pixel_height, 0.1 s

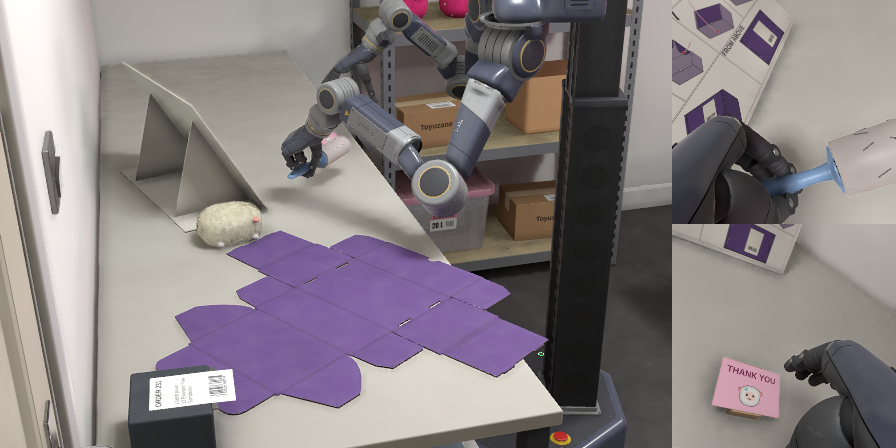R 15 666 2214, 0 100 0, -100 0 8, 96, tips 15 -12 123, 21 106 124, 4 106 125, -13 107 122, -28 104 102. L -83 735 1904, 14 97 22, 92 -4 -39, 0, tips 14 -42 122, 23 -50 124, 4 -46 120, -10 -43 56, -22 -42 51. Base. Camera 792, -1 41 91, 100 3 0

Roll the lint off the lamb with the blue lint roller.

R349098126 L306183028500500501500t505467482i493528483m500509494r500500500l501501501 B500500500
